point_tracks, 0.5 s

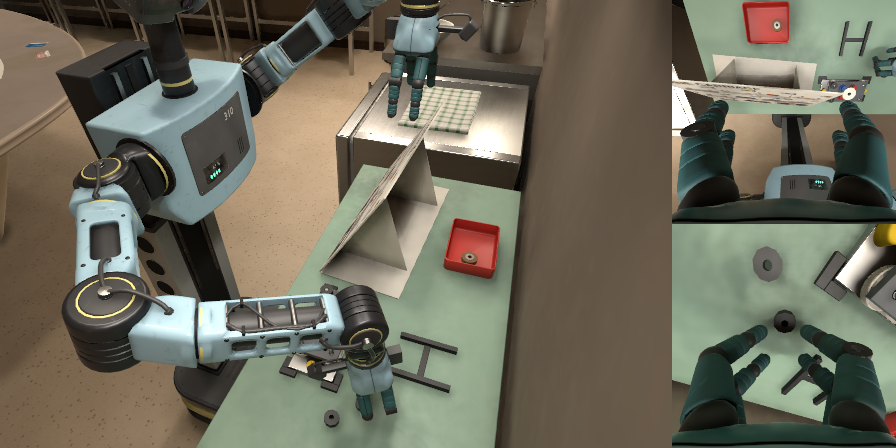R 64 287 710, 15 73 67, -17 -65 74, 33, tips 19 -25 131, 19 25 131, -19 24 131, -19 -24 131. L 135 -228 738, 5 74 67, -37 63 -68, 112, tips 19 66 131, 19 -66 131, -19 -66 131, -19 66 131. Base. Camera 729, -5 -74 -67
0: (365.7, 356.0, 0.630)
1: (376.6, 407.9, 0.691)
2: (369.1, 378.1, 0.730)
3: (0.019, -0.025, 0.131)
4: (0.019, 0.025, 0.131)
5: (-0.019, 0.024, 0.131)
6: (-0.019, -0.024, 0.131)
10: (417.5, 20.6, 0.658)
11: (401.9, 110.1, 0.693)
12: (420.3, 78.4, 0.783)
13: (0.019, 0.066, 0.131)
14: (0.019, -0.066, 0.131)
15: (-0.019, -0.066, 0.131)
16: (-0.019, 0.066, 0.131)
base: (0.000, 0.000, 0.000)

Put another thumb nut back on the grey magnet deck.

0: (365.0, 361.9, 0.644)
1: (375.8, 412.2, 0.705)
2: (368.5, 382.7, 0.744)
3: (0.018, -0.025, 0.131)
10: (417.5, 20.6, 0.658)
11: (401.8, 110.2, 0.693)
12: (420.2, 78.4, 0.783)
